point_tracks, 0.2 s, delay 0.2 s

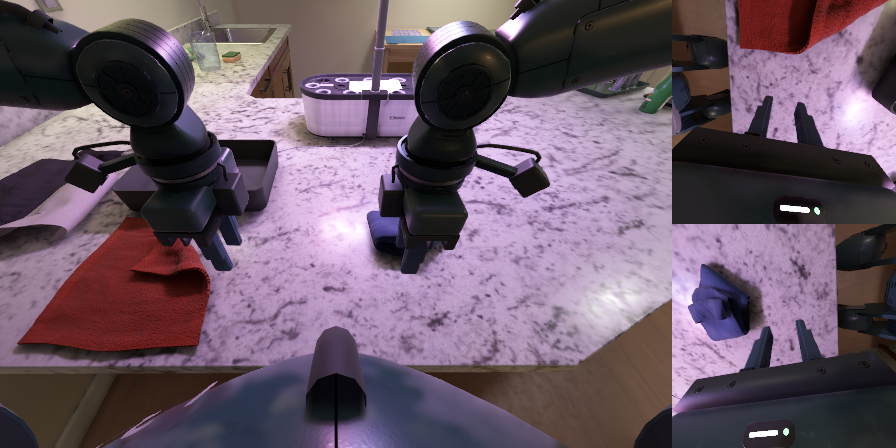R 94 37 340, 2 70 71, -3 71 -70, 33. L -144 34 341, 0 70 72, 3 -72 70, 32. Base. Head 0 46. Camera 1287, 0 -70 -72
0: (427.5, 175.5, 0.254)
1: (403.1, 235.9, 0.359)
2: (409.6, 267.6, 0.322)
10: (189.9, 173.1, 0.256)
11: (232.4, 234.1, 0.359)
12: (219.8, 264.7, 0.323)
base: (0.000, 0.000, 0.000)
head: (0.000, 0.798)

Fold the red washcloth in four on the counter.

10: (189.8, 173.1, 0.256)
11: (232.4, 234.1, 0.359)
12: (219.8, 264.7, 0.324)
base: (-0.011, 0.064, -0.004)
